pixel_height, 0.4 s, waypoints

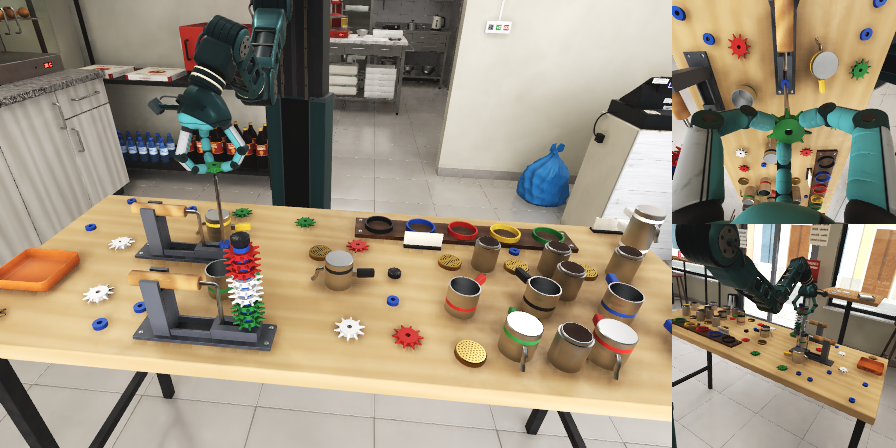R -236 306 714, 0 100 0, 60 0 80, 33, tips 0 -20 136, 24 14 136, -24 14 136. Base. Camera 521, 1 51 86, 100 -3 0

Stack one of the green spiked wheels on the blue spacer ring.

R214189173500500500485t500501500i497498499m503498499
